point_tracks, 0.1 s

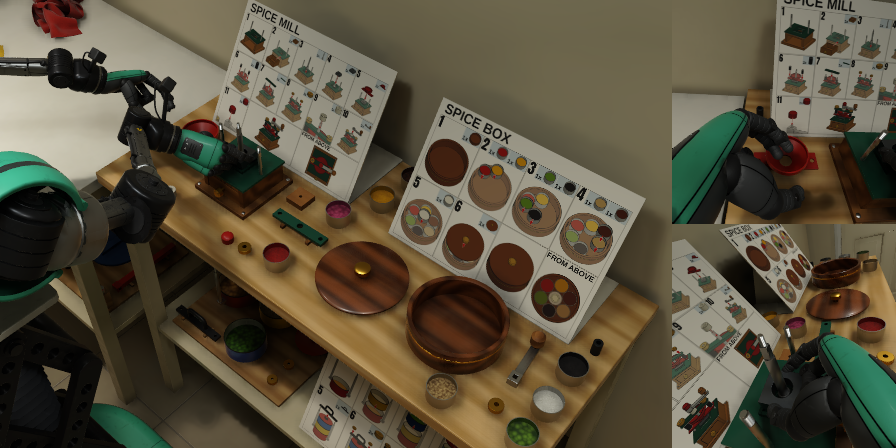R -206 -152 1712, 55 3 83, 74 44 -50, 21, tips 14 27 124, 15 81 125, 6 45 62, -10 43 56, -22 41 51. L -378 -241 1756, 60 73 32, -47 65 -60, 39, tips 15 -20 125, 24 -73 126, 6 -73 125, -10 -40 66, -22 -39 59. Base. Camera 1231, 0 -69 -72
0: (197.3, 144.1, 1.612)
1: (230.2, 146.4, 1.723)
2: (243.5, 154.3, 1.702)
3: (0.014, 0.027, 0.124)
4: (0.015, 0.081, 0.125)
5: (0.006, 0.045, 0.062)
6: (-0.010, 0.043, 0.056)
7: (-0.022, 0.041, 0.051)
10: (120.9, 66.5, 1.718)
11: (151.0, 118.5, 1.738)
12: (167.2, 103.1, 1.773)
13: (0.015, -0.020, 0.125)
14: (0.024, -0.073, 0.126)
15: (0.006, -0.073, 0.125)
16: (-0.010, -0.040, 0.066)
17: (-0.022, -0.039, 0.059)
base: (0.000, 0.000, 0.000)

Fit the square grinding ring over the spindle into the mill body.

0: (195.2, 144.7, 1.612)
1: (230.6, 148.3, 1.719)
2: (239.1, 153.4, 1.706)
3: (0.019, 0.061, 0.110)
4: (0.019, 0.047, 0.117)
7: (-0.021, 0.041, 0.051)
10: (120.8, 66.5, 1.717)
11: (150.9, 118.5, 1.738)
12: (167.2, 103.1, 1.773)
14: (0.024, -0.074, 0.126)
17: (-0.021, -0.039, 0.059)
